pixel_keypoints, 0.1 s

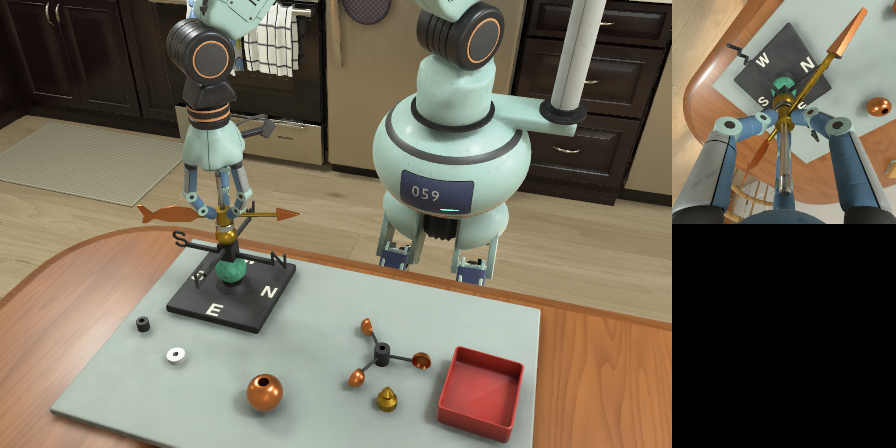R -180 -26 939, 0 81 58, 2 58 -81, 17, tips 0 -16 147, 15 9 146, -14 8 146. Base. Camera 720, -1 -81 -59

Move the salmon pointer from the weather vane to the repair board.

R377371498387466492384479505t500514493i485490491m515490491 B500500500
